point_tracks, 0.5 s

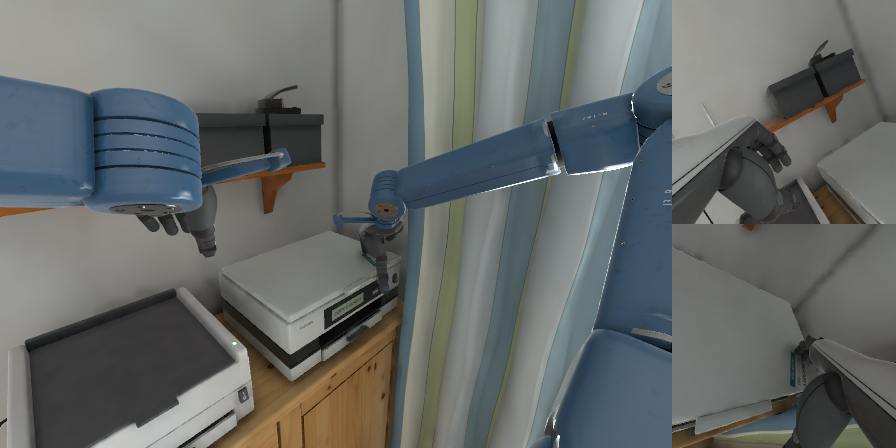R 109 137 836, 11 95 30, -7 -30 95, 136, tips 22 -53 149, 30 185 147, 6 186 148, -18 186 143, -44 180 115. L -219 15 497, -10 64 76, 52 68 -51, 40, tips 21 -36 177, 30 -97 178, 6 -97 178, -18 -98 173, -39 -101 155. Camera 587, 0 -94 -33
0: (371.6, 231.9, 0.799)
1: (380.8, 287.0, 0.761)
2: (369.8, 261.1, 0.910)
3: (0.022, -0.053, 0.149)
4: (0.030, 0.185, 0.147)
5: (0.006, 0.186, 0.148)
6: (-0.018, 0.186, 0.143)
7: (-0.044, 0.180, 0.115)
10: (178.8, 176.0, 0.405)
11: (206.1, 245.1, 0.481)
12: (195.2, 219.6, 0.512)
13: (0.021, -0.036, 0.177)
14: (0.030, -0.097, 0.178)
15: (0.006, -0.097, 0.178)
16: (-0.018, -0.098, 0.173)
17: (-0.039, -0.101, 0.155)

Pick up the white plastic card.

0: (375.3, 237.0, 0.774)
1: (385.5, 294.1, 0.732)
2: (373.7, 267.5, 0.882)
3: (0.021, -0.053, 0.149)
4: (0.030, 0.184, 0.148)
5: (0.006, 0.181, 0.151)
7: (-0.045, 0.180, 0.115)
10: (178.4, 176.1, 0.406)
11: (205.9, 245.3, 0.481)
12: (194.8, 219.5, 0.512)
13: (0.022, -0.035, 0.177)
15: (0.005, -0.097, 0.178)
